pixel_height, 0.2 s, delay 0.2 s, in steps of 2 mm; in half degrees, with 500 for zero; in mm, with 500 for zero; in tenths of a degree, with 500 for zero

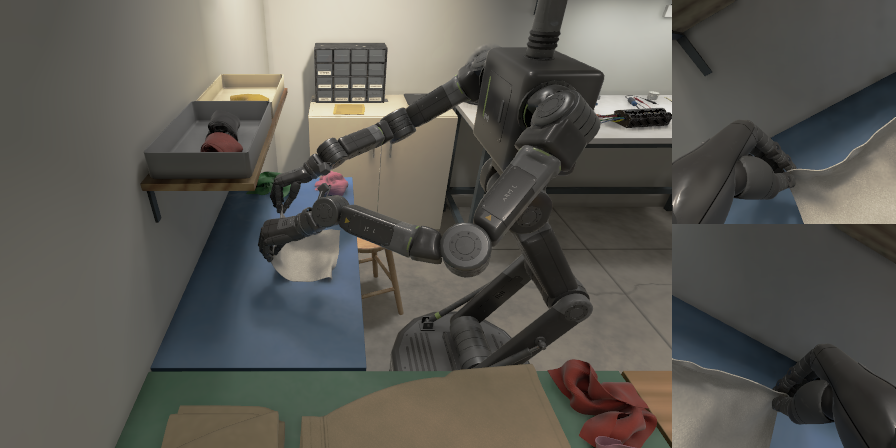R -164 641 1065, -27 94 -21, -96 -28 0, 0, tips 15 41 125, 22 51 126, 4 51 126, -13 47 122, -28 49 109. L -164 642 861, -27 94 22, 96 28 0, 0, tips 13 -40 126, 21 -51 126, 4 -50 126, -13 -47 121, -28 -49 109. Base. Camera 1538, 0 55 84, 100 0 0

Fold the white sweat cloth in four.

R278207447500500502500t501518493i498490496m500495498r500500500l500501500 L269248448500500501500t503481493i499512495m500505497r500500500l500500500 B500500500
